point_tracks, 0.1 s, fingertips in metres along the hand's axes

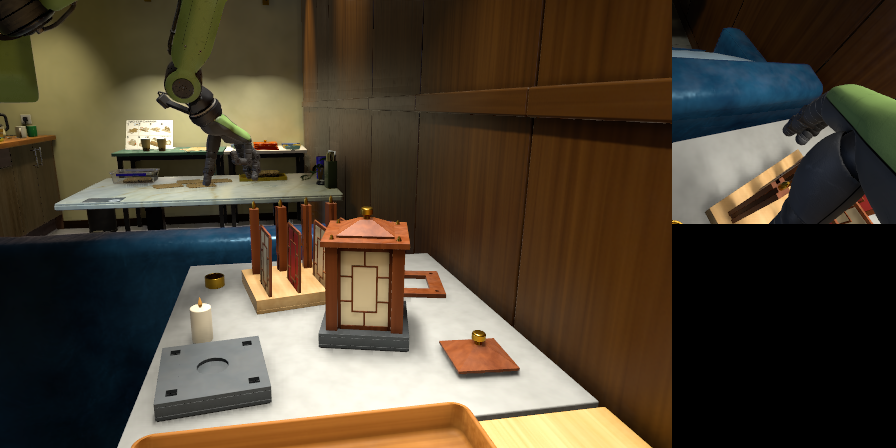R -227 -101 1017, 0 97 24, 65 -19 74, 96, tips 15 -12 123, 23 106 124, 6 106 125, -10 40 66. Base. Camera 402, 0 -97 -25
0: (226.1, 119.1, 0.987)
1: (206.5, 179.3, 0.974)
2: (250.5, 173.2, 1.059)
3 thumb: (0.015, -0.012, 0.123)
4 index: (0.023, 0.106, 0.124)
5 middle: (0.006, 0.106, 0.125)
6 ring: (-0.010, 0.040, 0.066)
base: (0.000, 0.000, 0.000)

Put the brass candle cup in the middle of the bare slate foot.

0: (226.0, 118.9, 0.986)
1: (206.4, 179.2, 0.973)
2: (250.4, 173.0, 1.059)
5 middle: (0.005, 0.106, 0.125)
base: (0.000, 0.000, 0.087)
